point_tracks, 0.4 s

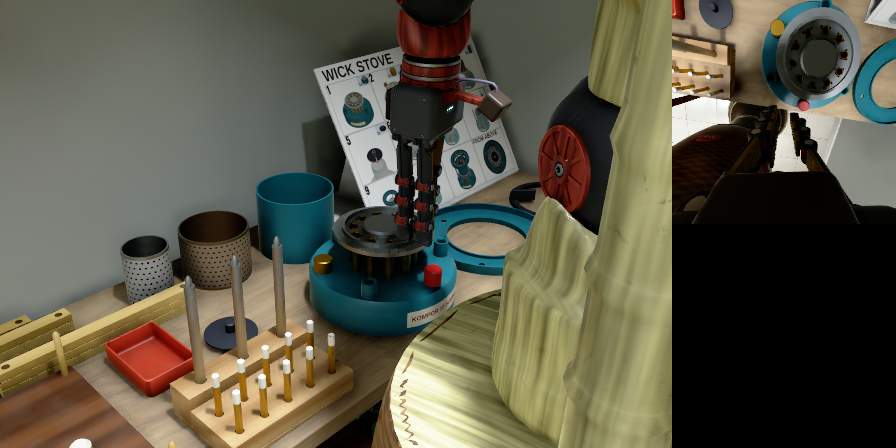R 104 -2 851, 0 88 47, 55 -39 73, 18. Camera 564, -1 -89 -46
0: (425.8, 128.6, 0.794)
1: (412.2, 227.5, 0.837)
2: (426.8, 215.2, 0.865)

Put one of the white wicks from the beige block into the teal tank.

0: (368.7, 165.0, 0.739)
1: (356.2, 268.8, 0.782)
2: (377.1, 255.5, 0.807)
